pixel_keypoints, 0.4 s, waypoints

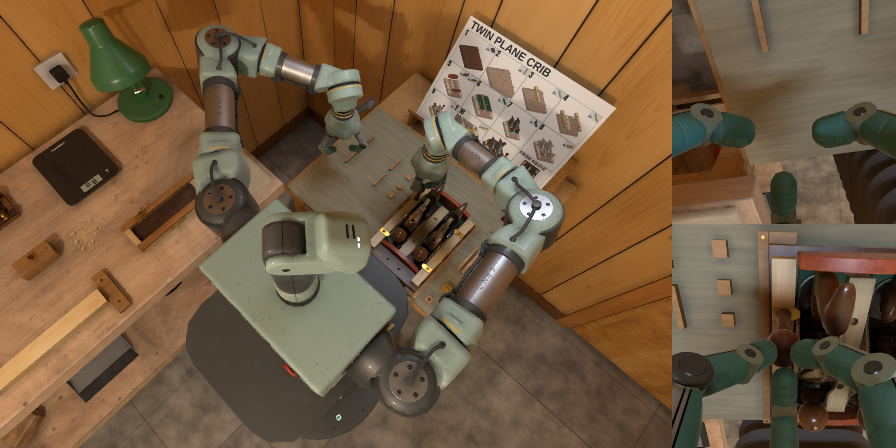R 233 -108 1148, 0 39 92, 30 88 -37, 12, tips 0 -14 147, 12 7 146, -11 7 146. L 17 -216 1178, 0 39 92, 91 38 -16, 40, tips 0 28 133, 24 -14 132, -24 -14 133. Base. Camera 1153, 0 -39 -92

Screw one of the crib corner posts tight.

R594403500580436496591441503t500500500i500500500m500500500 L506342500514387500496377499t500500500i500500500m501501500 B500500500
